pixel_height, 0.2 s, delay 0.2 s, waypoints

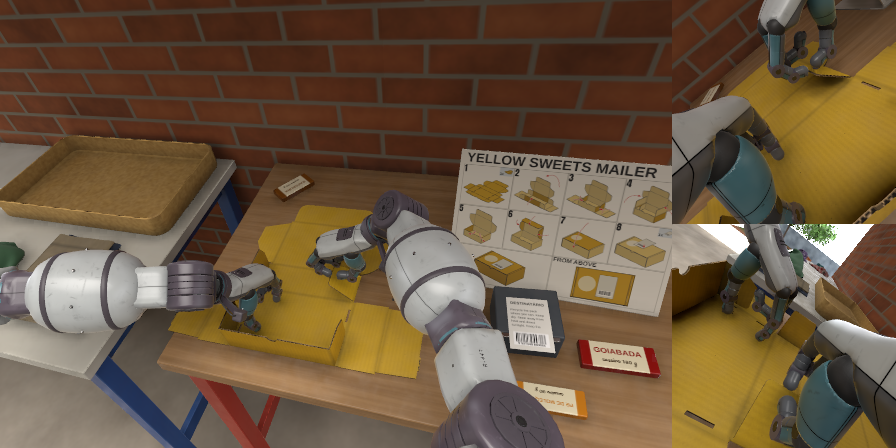R -101 795 645, -17 98 6, -95 -18 27, 0, tips 25 44 130, 27 74 132, 9 54 88. L -261 812 578, 1 100 1, -46 1 -89, 40, tips 22 -17 153, 21 -99 155, 9 -54 93. Base. Camera 835, -9 69 71, 99 12 0

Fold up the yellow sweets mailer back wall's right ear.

R347271046499502500500t500506500i501494500m500500494 L267315003499501501504t503501501i501497501m500500500 B500500499
